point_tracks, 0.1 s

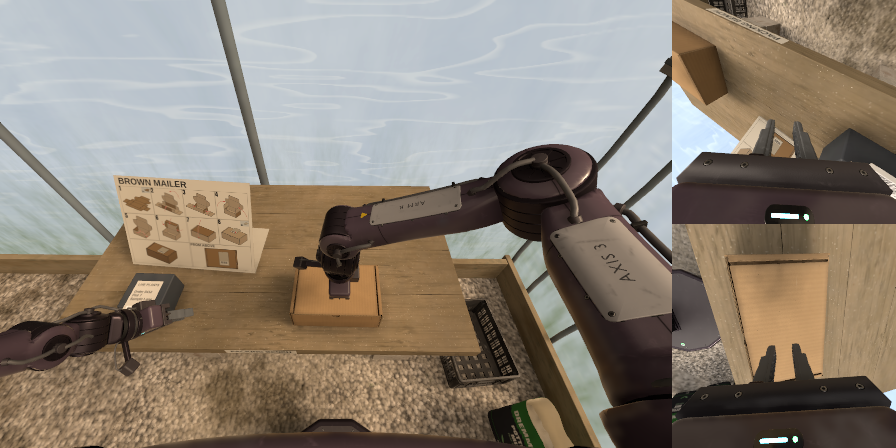R 9 158 723, 1 46 89, 1 -89 46, 23. L -397 236 715, 40 13 91, -86 39 32, 25. Base. Head 0 49. Camera 1616, 0 -65 -76
0: (338.7, 269.1, 0.616)
1: (338.4, 291.3, 0.713)
2: (338.5, 275.3, 0.732)
10: (133.5, 322.8, 0.606)
11: (176.6, 316.1, 0.723)
12: (188.5, 311.1, 0.708)
base: (0.000, 0.000, 0.000)
head: (0.000, 0.861)

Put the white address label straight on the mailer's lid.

0: (339.5, 265.0, 0.620)
1: (339.1, 282.6, 0.723)
2: (339.2, 275.2, 0.732)
10: (123.5, 329.7, 0.601)
11: (167.3, 321.0, 0.718)
12: (178.7, 312.8, 0.707)
base: (0.000, 0.000, -0.001)
